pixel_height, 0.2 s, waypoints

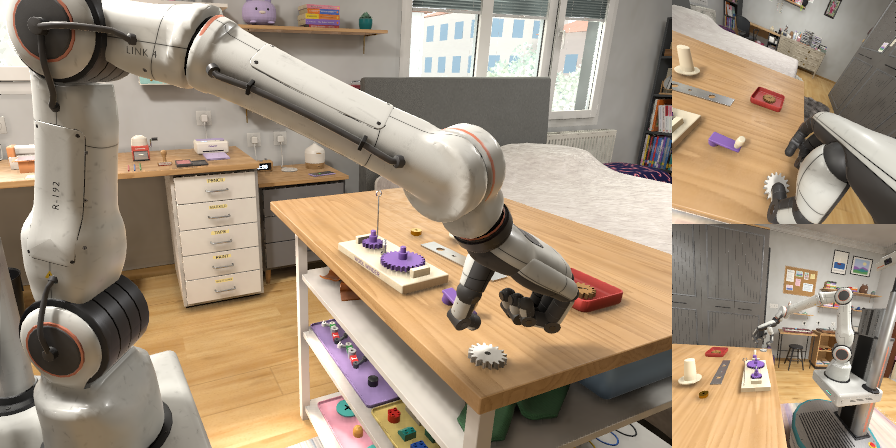R 227 340 577, -5 97 25, 97 -1 25, 32, tips 22 30 159, 22 104 161, 9 62 105, -14 57 93, -30 56 84. Base. Camera 393, 0 32 95, 100 0 0

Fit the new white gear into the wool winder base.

R487327053501493503499t501501500i500500500m500500500r500500500l500500500 B501500500
